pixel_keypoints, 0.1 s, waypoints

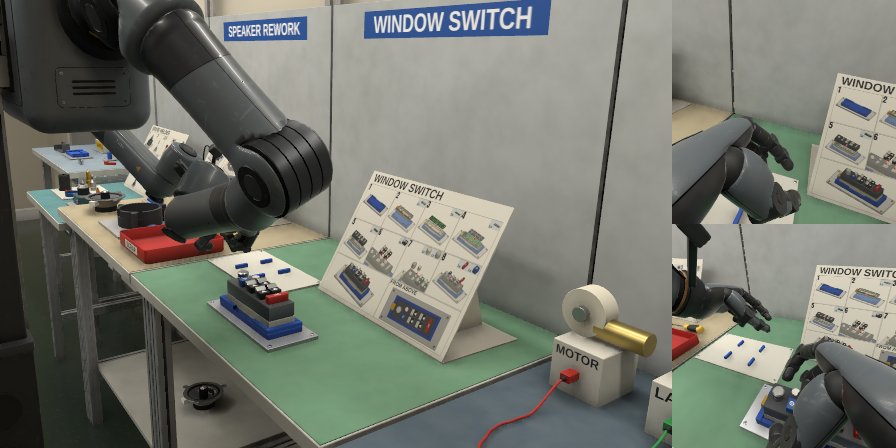R -220 44 1228, -39 67 63, 78 -11 61, 32, tips 17 14 109, 27 80 110, 6 44 75, -13 40 67. L -154 -14 1394, 63 77 -11, -43 23 -87, 12, tips 17 -27 123, 25 -66 125, 6 -44 75, -13 -41 66. Base. Camera 521, 2 -97 -26

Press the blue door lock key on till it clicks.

R383475469344536463368526474t500500500i500500500m500500500r500500500 L397427500426491502433488498t500500500i500499500m500500499r500500499 B500500500
